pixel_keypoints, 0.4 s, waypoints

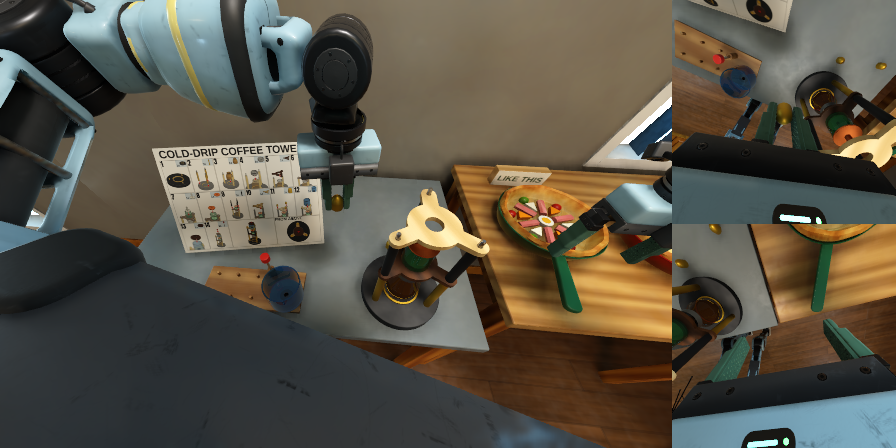R 417 45 362, 0 62 78, 99 9 -7, 104. L 2 -40 400, -1 62 78, 99 -9 8, 21. Base. Head 20 52. Camera 1354, 0 -62 -78

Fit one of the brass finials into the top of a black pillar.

R844461502715534502798545499 L579358217568474290545477291 B500499500 E498500
